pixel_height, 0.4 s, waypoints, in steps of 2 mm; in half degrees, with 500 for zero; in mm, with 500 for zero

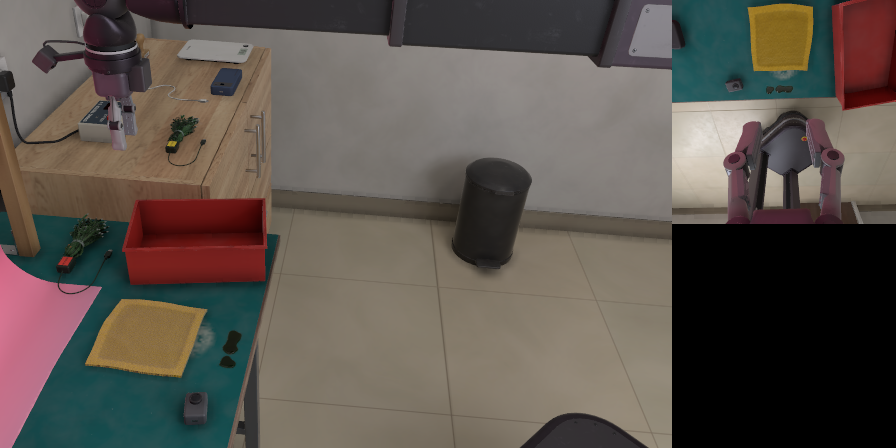R -268 405 784, 0 100 0, 5 0 100, 35. Camera 1531, 3 57 82, 100 -6 0

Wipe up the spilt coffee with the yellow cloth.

R133199510
